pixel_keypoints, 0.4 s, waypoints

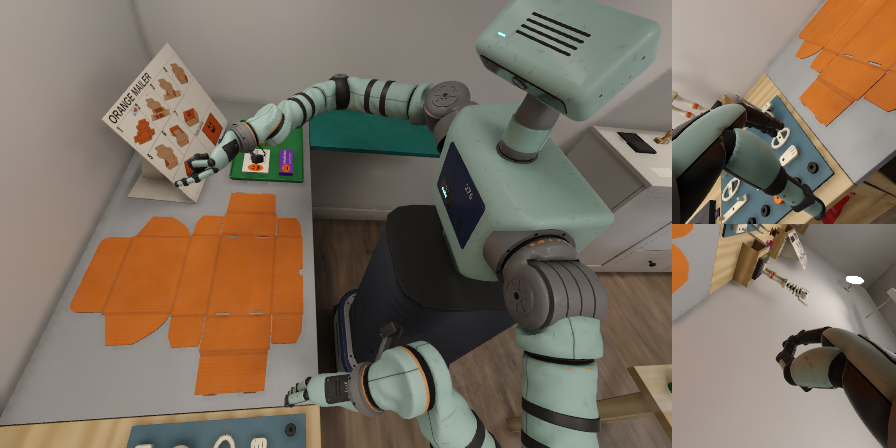R -307 -120 613, -99 15 0, 10 66 -75, 0, tips 27 65 79, 24 92 102, 5 34 54. L -24 286 509, -14 61 78, 99 3 15, 81, tips 13 10 103, 18 -89 104, 3 -90 105. Base. Camera 1486, 14 -61 -78

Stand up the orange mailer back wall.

R397379629378420723371423727t501500500i500500500m500500500 L494730500514750500454755500 B500500500
